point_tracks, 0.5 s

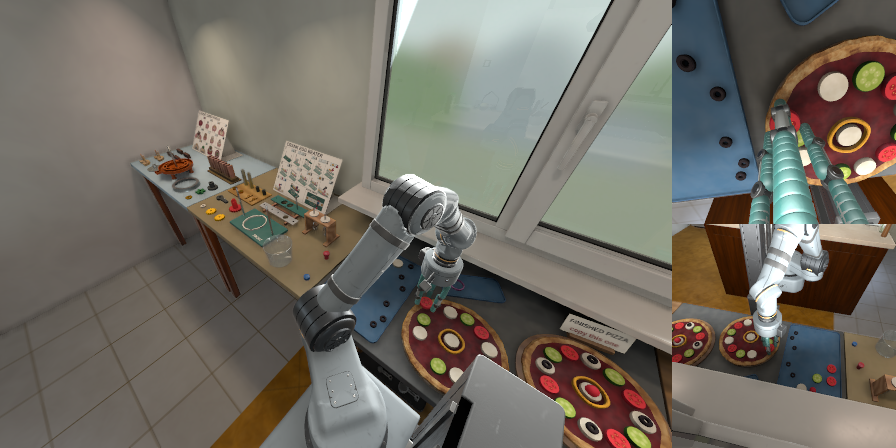R 297 252 796, -1 78 62, 100 3 -2, 42. Base. Camera 762, 0 -78 -63
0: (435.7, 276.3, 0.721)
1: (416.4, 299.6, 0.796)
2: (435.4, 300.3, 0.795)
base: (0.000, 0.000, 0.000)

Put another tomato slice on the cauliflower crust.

0: (445.7, 286.4, 0.720)
1: (425.6, 307.9, 0.798)
2: (444.5, 310.2, 0.792)
